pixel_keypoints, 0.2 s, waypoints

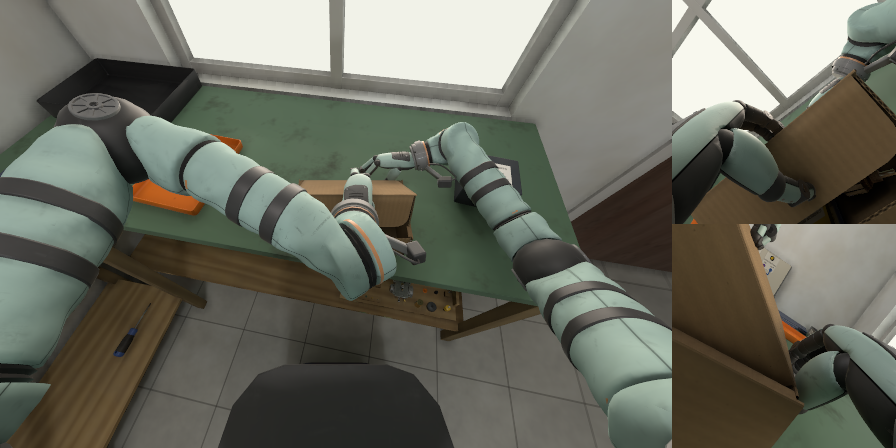R 79 -90 590, -50 61 61, -86 -39 -32, 13, tips 13 27 104, 18 52 106, 3 52 105. L 46 -41 448, 10 12 99, 4 99 -13, 50, tips 11 -7 105, 18 -69 105, 4 -70 105. Base. Head 0 45. Camera 1262, 0 -52 -85

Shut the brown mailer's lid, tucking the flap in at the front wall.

R565383501t500500500m500500500 L524471544525503543523460526t502494500i500504500m500502500 B500500500
